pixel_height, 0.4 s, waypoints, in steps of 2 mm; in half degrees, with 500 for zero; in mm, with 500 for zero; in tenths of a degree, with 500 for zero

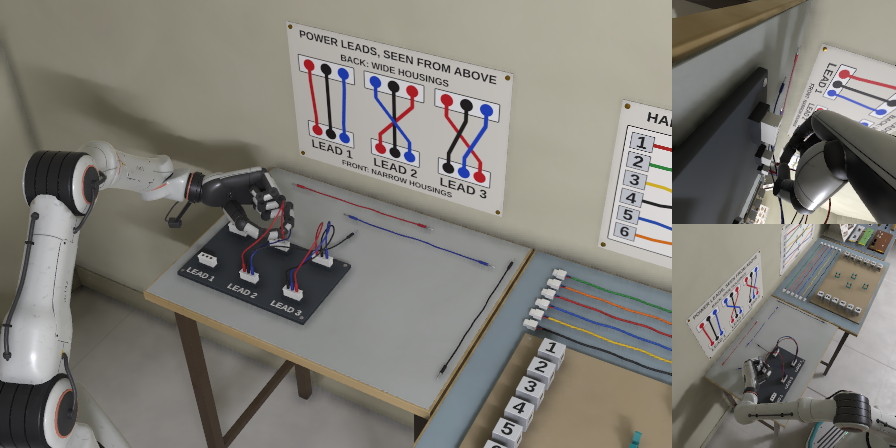R -176 1188 1398, 67 35 -66, 70 0 71, 0, tips 24 56 155, 27 76 157, 9 64 89, -15 61 79, -31 60 72. Base. Camera 2030, -4 64 77, 100 6 0

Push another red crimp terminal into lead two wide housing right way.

R284234420500500500500t505522487i504478484m500500500r500500499l501499501 B501500500
